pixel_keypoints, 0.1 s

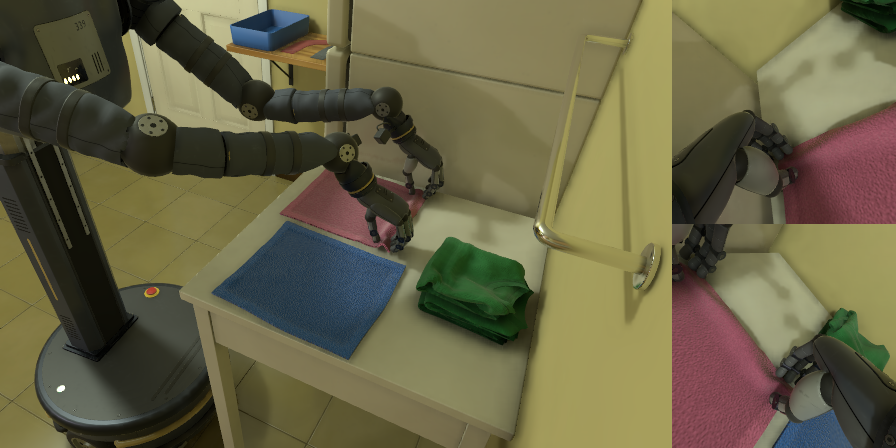R 103 29 953, -4 79 61, 99 11 -9, 20, tips 15 29 124, 21 64 125, 4 64 125, -13 64 121, -27 66 109. L 197 -77 1098, -3 79 62, -95 -22 23, 17, tips 15 -31 124, 21 -63 125, 4 -63 125, -13 -64 122, -27 -65 109. Base. Camera 1422, 4 -79 -61

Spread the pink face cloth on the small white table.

R557446499539518499561521498t500498500i500503500m500503500r500504500l500503500 L591384500573448501593454499t500506500i500493500m500496500r500496500l500495500
